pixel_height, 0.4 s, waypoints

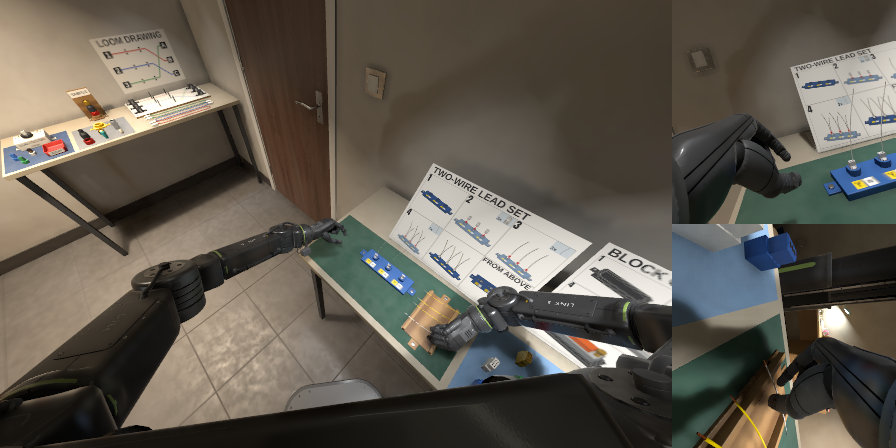R 268 677 159, -53 78 33, -57 -4 -82, 4, tips 12 27 105, 13 52 105, 6 37 62, -8 34 55, -18 33 50. L 19 602 436, 69 73 0, -51 48 -71, 8, tips 13 -24 105, 13 -54 105, 5 -37 62, -8 -34 55, -18 -33 50. Base. Camera 696, 0 77 63, 100 0 0

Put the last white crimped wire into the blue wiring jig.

R432333018510501513499t500500500i500500500m500500500r500500499l500500500 L341236094500500500501t501500500i500500500m500500499r500500500l500500500 B500500500
